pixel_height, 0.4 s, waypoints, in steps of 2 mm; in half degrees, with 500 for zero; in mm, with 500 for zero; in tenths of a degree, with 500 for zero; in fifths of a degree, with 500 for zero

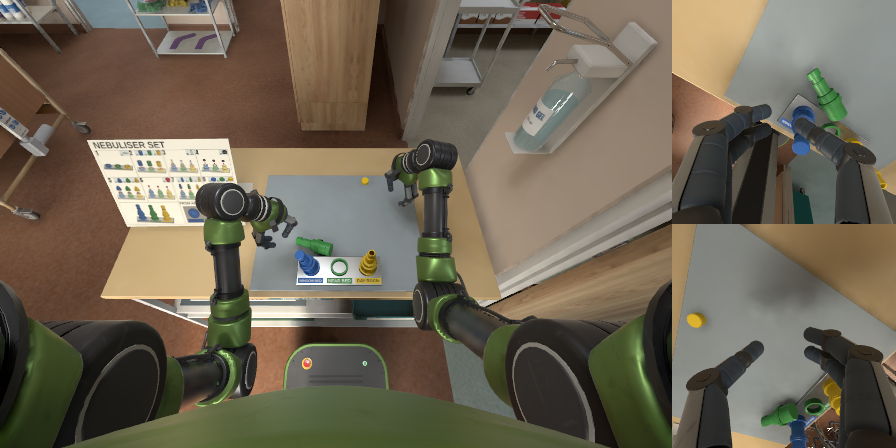R 198 698 509, 0 100 -2, 57 -2 -82, 44, tips 0 -31 146, 12 30 147, -12 30 147. L -159 655 331, 1 100 0, 88 -1 48, 24, tips 0 20 142, 12 -22 146, -12 -21 146. Base. Head 0 60. Camera 1652, 0 87 50, 100 0 0

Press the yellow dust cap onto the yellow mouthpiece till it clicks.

R366168455500519499500t500500500i500500500m500500500 L230231495499466501509t500506503i500497501m500496501 B500500500 E500500
